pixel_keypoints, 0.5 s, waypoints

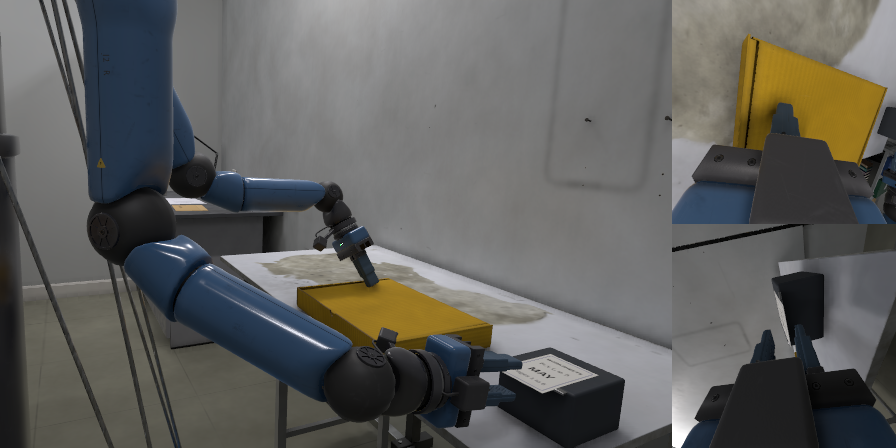R 215 196 633, 85 13 51, -19 98 7, 31. L 83 133 1165, 47 88 -6, 44 -28 -85, 0. Base. Camera 1087, 4 -99 -15

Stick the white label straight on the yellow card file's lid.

R609732519680700518672756517 L510521501537587499531591504 B501500500
